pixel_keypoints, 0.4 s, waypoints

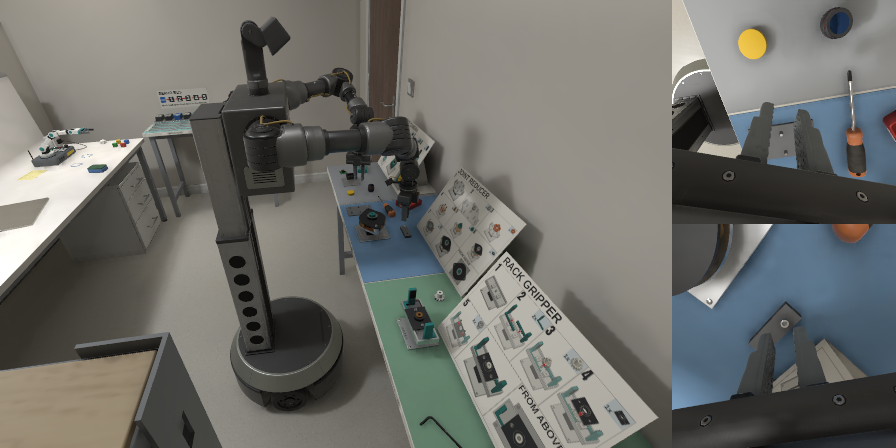R 282 -30 1393, 3 84 55, 44 -50 74, 20. L 108 -218 1604, 4 84 55, 96 11 -24, 22. Base. Camera 818, -4 -84 -55

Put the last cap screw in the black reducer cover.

R569462517565503516568496516 L522393500 B500500500
